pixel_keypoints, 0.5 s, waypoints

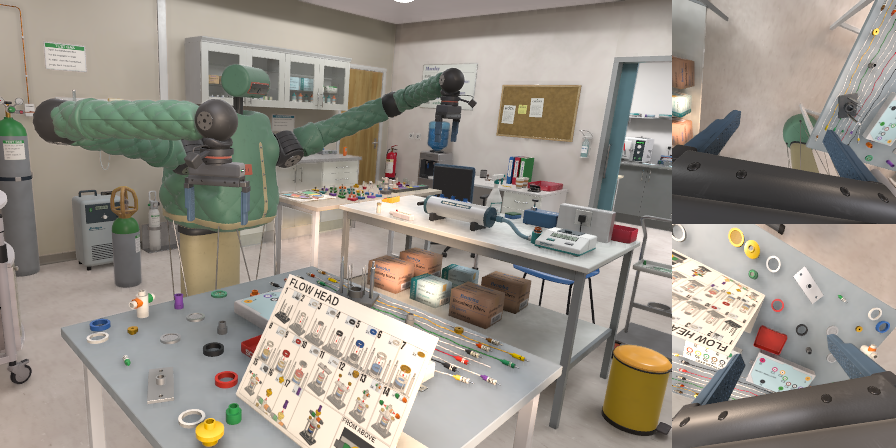R -260 -15 1071, -5 97 24, -99 -7 10, 110. L 408 -317 1809, -5 97 24, -66 14 -74, 110. Base. Camera 642, 5 -97 -23

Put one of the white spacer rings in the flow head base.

R375412493404497490348490494 L611322500599372500616371500 B500500500
